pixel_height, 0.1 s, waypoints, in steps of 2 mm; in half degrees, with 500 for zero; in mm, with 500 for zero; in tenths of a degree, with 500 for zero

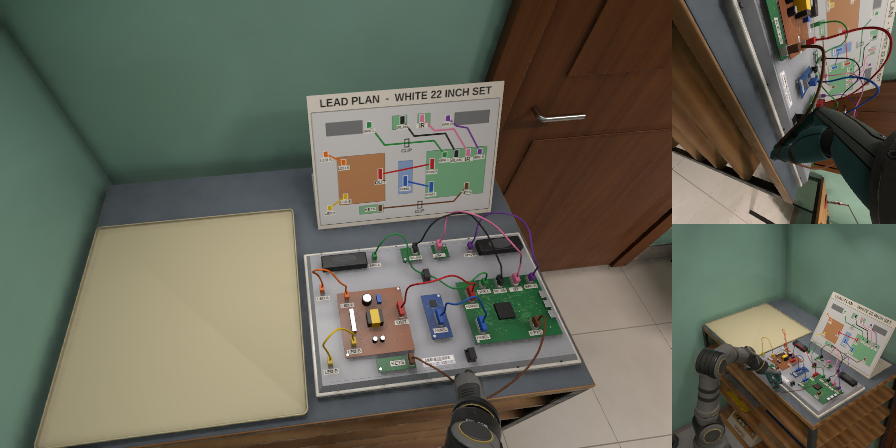R 246 725 152, 53 85 -3, -5 6 100, 0, tips 13 35 105, 14 45 106, 5 38 53. Base. Camera 1601, 0 81 59, 100 0 0

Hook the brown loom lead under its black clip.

R479384453498496541500t501515494i503484493m500500500 B500500500
